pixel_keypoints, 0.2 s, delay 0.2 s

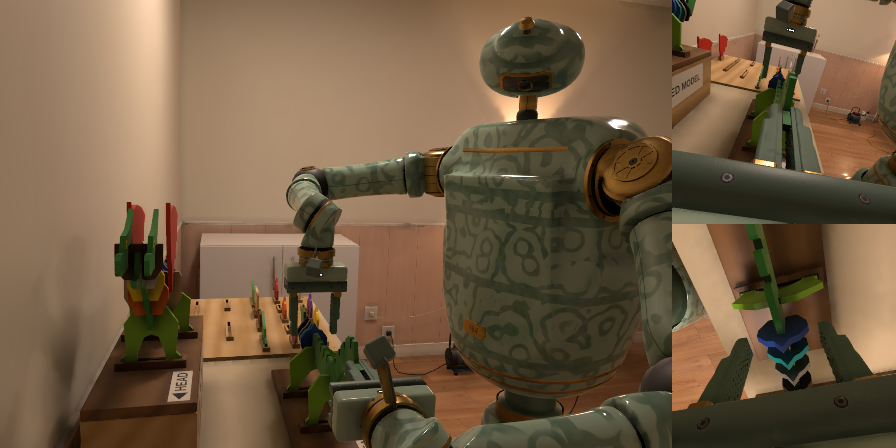R -42 194 927, -4 99 12, -97 -1 -23, 64. L 28 192 645, -23 -14 96, 97 1 24, 6. Base. Camera 428, 4 -99 -12

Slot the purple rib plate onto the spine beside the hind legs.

R471524570492613556447610581 L551788500527717499513718501 B500500500
